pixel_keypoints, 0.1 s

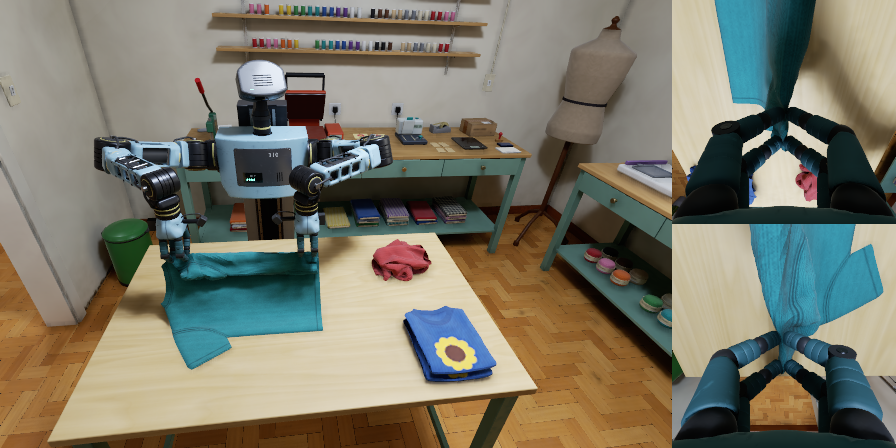R -427 90 979, -3 85 53, 13 53 -84, 0, tips 18 -10 128, 19 6 127, -19 8 128, -19 -8 129. L -82 79 1022, -3 85 52, -13 -52 84, 0, tips 18 9 129, 19 -7 128, -19 -9 128, -19 7 128. Base. Camera 788, 4 -85 -53

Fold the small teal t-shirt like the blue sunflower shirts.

R337494528347546526345552526t500519489i500471480m500468478r500532477 L469489525470538524470544524t500479488i500530479m500532477r500468477 B500500500
